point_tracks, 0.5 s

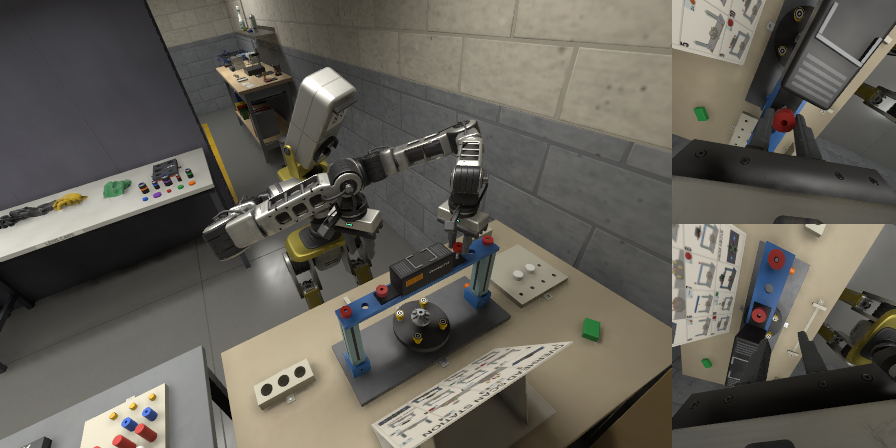R 62 65 750, 21 75 63, -85 -18 49, 39. L 327 60 827, 16 77 62, -64 -40 66, 28. Base. Camera 1685, -16 -77 -61
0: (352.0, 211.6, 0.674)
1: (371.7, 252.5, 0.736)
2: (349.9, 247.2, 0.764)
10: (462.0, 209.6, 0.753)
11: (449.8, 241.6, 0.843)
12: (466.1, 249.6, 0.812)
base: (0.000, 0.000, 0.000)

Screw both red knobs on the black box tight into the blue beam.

0: (365.9, 225.8, 0.671)
1: (383.4, 260.2, 0.748)
2: (359.9, 266.7, 0.745)
10: (462.1, 209.6, 0.753)
11: (451.9, 242.5, 0.839)
12: (464.0, 248.5, 0.816)
